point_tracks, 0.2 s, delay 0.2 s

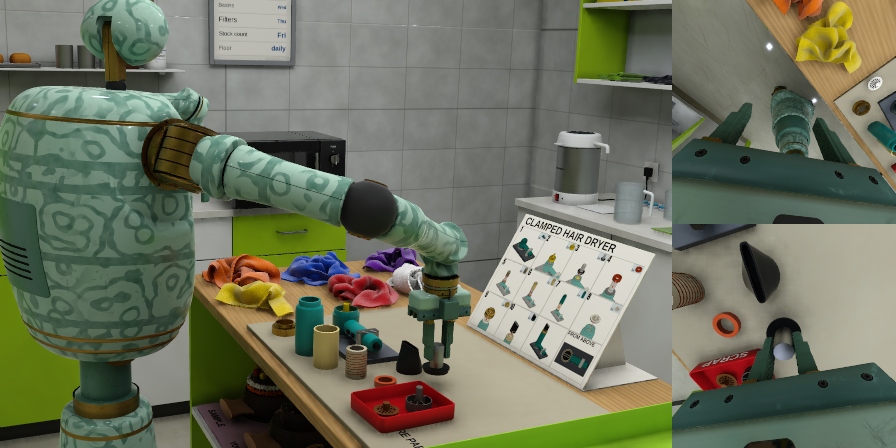R 193 244 1626, -3 98 20, 92 -5 39, 26. L -351 -70 2045, -3 98 20, 85 13 -51, 86. Base. Camera 647, 3 -98 -21
0: (439.3, 290.5, 1.602)
1: (425.4, 352.5, 1.617)
2: (446.5, 349.8, 1.634)
10: (188.7, 143.9, 2.021)
11: (205.8, 196.3, 2.018)
12: (172.3, 191.3, 2.072)
base: (0.000, 0.000, 0.000)

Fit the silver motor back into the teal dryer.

0: (422.6, 244.0, 1.629)
1: (411.1, 305.1, 1.646)
2: (427.9, 303.4, 1.660)
10: (188.5, 143.9, 2.021)
11: (205.7, 196.3, 2.019)
12: (172.2, 191.3, 2.072)
